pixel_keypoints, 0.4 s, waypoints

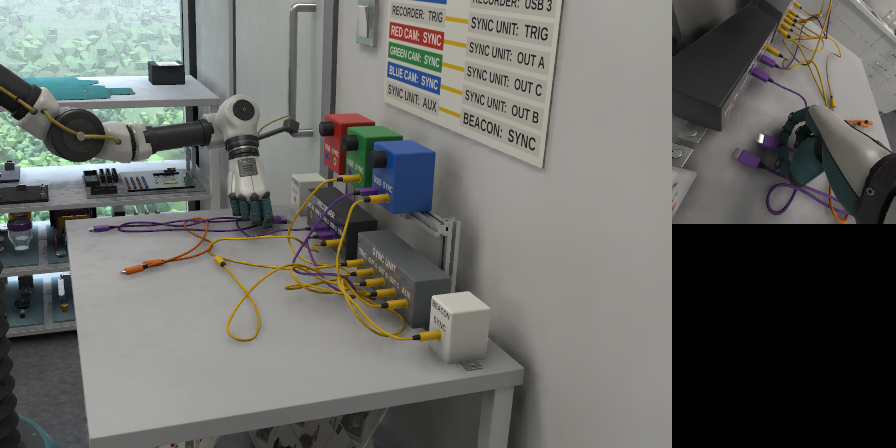R -143 7 1520, 7 91 40, 20 38 -90, 0, tips 17 37 106, 22 52 108, 7 44 66, -10 41 58, -21 40 53. Base. Camera 494, 3 -95 -31

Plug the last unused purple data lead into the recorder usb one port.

R418412498424496500426503497t501505498i498496498m500501498r499501498l500501498 B500500500
